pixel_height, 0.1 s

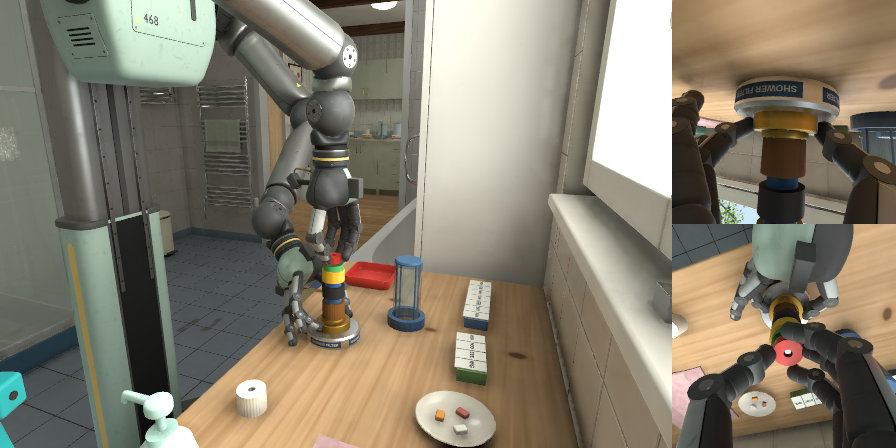R -8 224 660, 0 100 0, 56 0 83, 22, tips 0 -16 144, 23 7 143, 0 23 147, -23 9 143. L -12 350 667, 53 62 -58, 74 0 67, 52, tips 0 37 144, 23 -78 145, 0 -33 146, -23 -78 145. Base. Camera 385, 0 25 97, 100 0 0

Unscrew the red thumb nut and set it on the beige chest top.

R332251161500444500485t500510496i500503501m500488497r500503501 L329317032500500500485t500468490i500500500m500546480r500500500 B500500500
